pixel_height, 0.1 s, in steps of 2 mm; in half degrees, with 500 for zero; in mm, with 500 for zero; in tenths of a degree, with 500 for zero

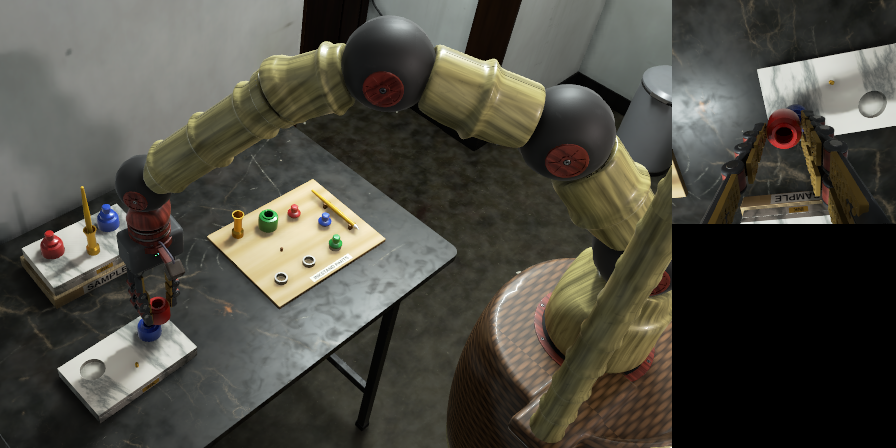R -194 1043 806, 0 100 0, -79 1 -62, 39. Base. Camera 1899, 8 71 70, 99 -11 0

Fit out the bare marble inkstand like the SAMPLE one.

R129317427499492501492 B500500500
